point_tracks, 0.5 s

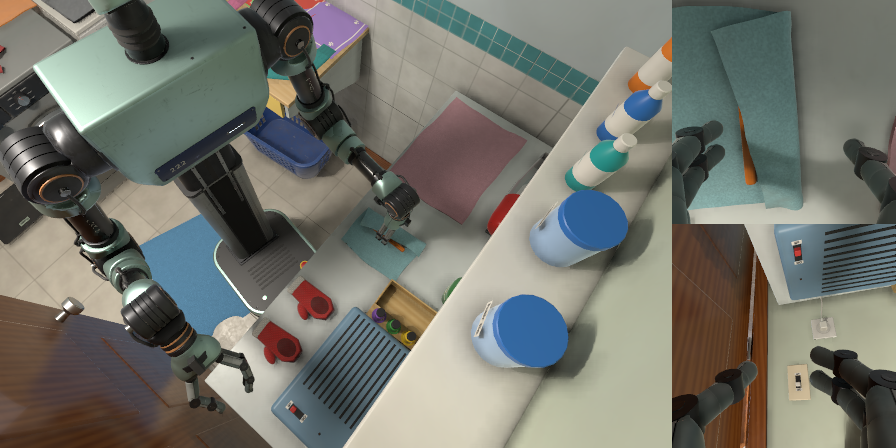R -202 332 752, 50 78 38, 76 -60 24, 45, tips 0 -32 145, 12 31 146, -12 30 146. L 186 5 1201, 8 27 96, 68 -72 14, 105, tips 0 61 146, 12 -61 147, -12 -60 147. Base. Camera 2033, 0 -37 -93
0: (192.5, 353.2, 0.706)
1: (217.8, 405.0, 0.744)
2: (245.4, 381.3, 0.760)
3: (0.000, -0.032, 0.145)
4: (0.012, 0.031, 0.146)
5: (-0.012, 0.030, 0.146)
10: (397.3, 213.3, 1.086)
11: (407.6, 210.5, 1.210)
12: (381.2, 239.1, 1.192)
13: (0.000, 0.061, 0.146)
14: (0.012, -0.061, 0.147)
15: (-0.012, -0.060, 0.147)
base: (0.000, 0.000, 0.000)

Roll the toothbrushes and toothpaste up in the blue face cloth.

0: (192.4, 353.2, 0.706)
1: (217.7, 405.0, 0.744)
2: (245.3, 381.3, 0.760)
4: (0.012, 0.031, 0.147)
5: (-0.012, 0.031, 0.146)
10: (395.6, 215.1, 1.084)
11: (406.2, 212.1, 1.208)
12: (379.8, 240.7, 1.190)
13: (0.000, 0.061, 0.145)
14: (0.012, -0.060, 0.147)
